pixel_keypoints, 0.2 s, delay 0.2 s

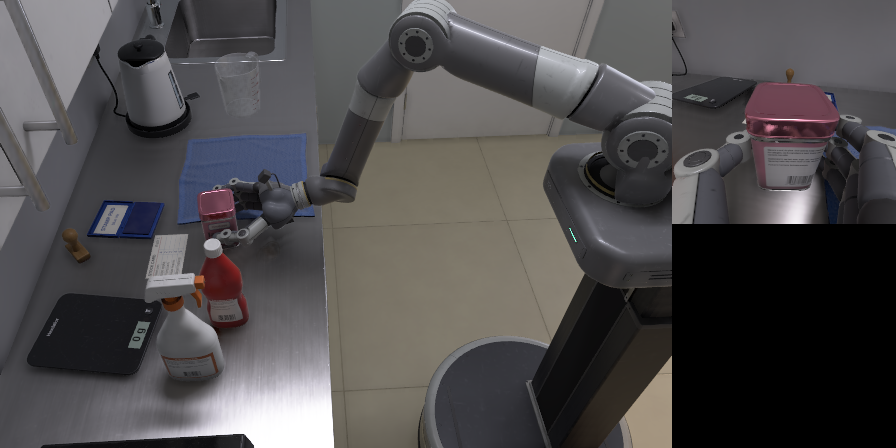R -257 -3 1266, -95 31 7, -19 -71 68, 69, tips 0 -44 176, 30 56 178, 0 48 178, -30 48 178. Camera 963, -1 -69 -72

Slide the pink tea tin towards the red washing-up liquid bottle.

R443490471392534476391497469t500512498i500501500m500491499r500493500
